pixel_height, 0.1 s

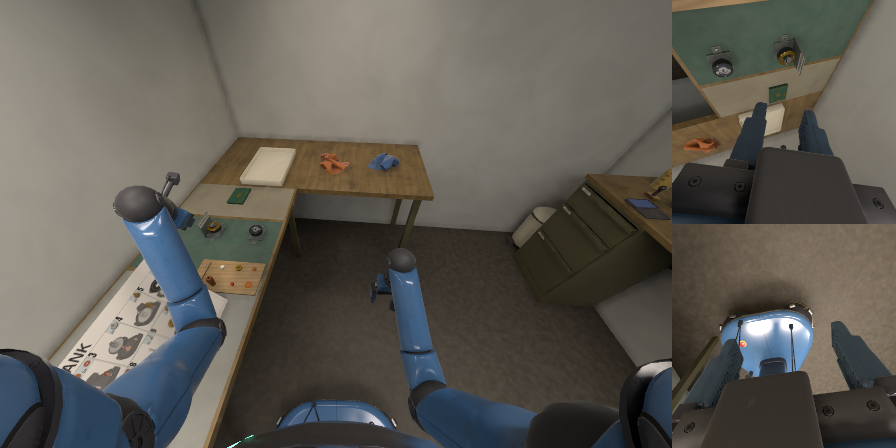R 179 742 349, 0 100 0, 100 0 -1, 94. L -455 471 466, -28 77 57, -89 -43 15, 36. Base. Camera 803, 0 73 69, 100 0 0

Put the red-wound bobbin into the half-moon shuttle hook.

R386297061500500500500 L181218332 B448522521
